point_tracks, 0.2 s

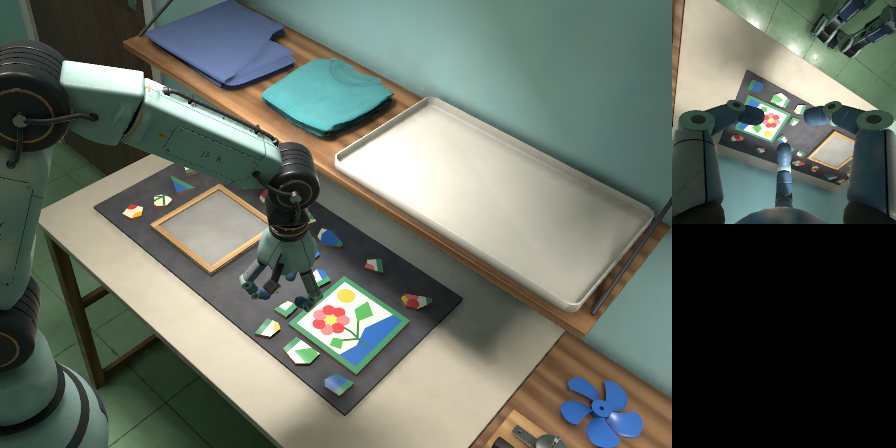R -84 115 1112, -8 72 69, -74 -51 44, 48, tips 0 -32 133, 28 16 133, -28 16 133. Base. Camera 1178, 7 -72 -69
0: (286.8, 241.5, 1.030)
1: (299.1, 303.8, 1.098)
2: (270.1, 281.2, 1.127)
3: (0.000, -0.032, 0.133)
4: (0.028, 0.016, 0.133)
5: (-0.028, 0.016, 0.133)
base: (0.000, 0.000, 0.000)

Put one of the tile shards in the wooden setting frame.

0: (286.4, 244.9, 1.034)
1: (298.8, 306.9, 1.101)
2: (269.7, 284.2, 1.131)
3: (0.000, -0.032, 0.134)
